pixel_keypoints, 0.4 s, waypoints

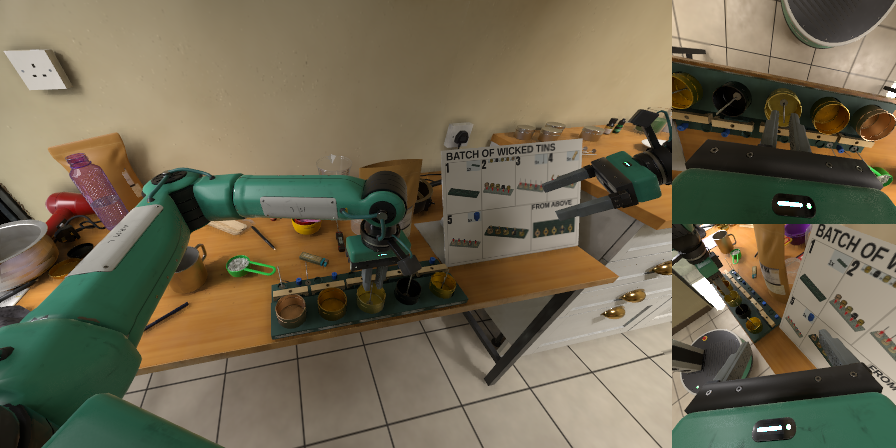R 449 -51 524, -72 34 60, 35 -58 74, 100. L 77 124 541, 0 79 61, -98 12 -16, 16. Base. Head 18 38. Camera 518, 0 -79 -62

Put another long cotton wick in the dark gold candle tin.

R802421500 L541513481 B500500500 E499500
